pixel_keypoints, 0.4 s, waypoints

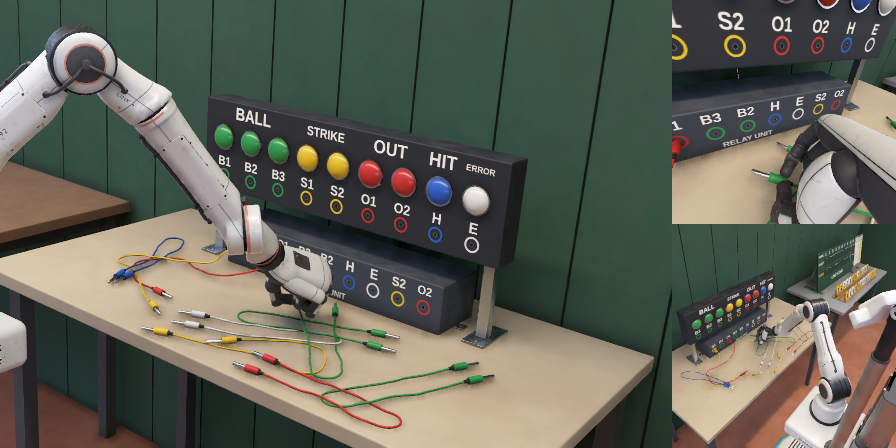R -81 164 1871, -17 66 74, 98 1 21, 0, tips 23 52 154, 27 79 157, 9 62 91, -14 58 81, -31 59 73. Base. Camera 755, 7 -95 -30

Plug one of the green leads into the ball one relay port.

R468562500455616500464616500t502509496i501492495m500502498r500503498l500501499 B500500500
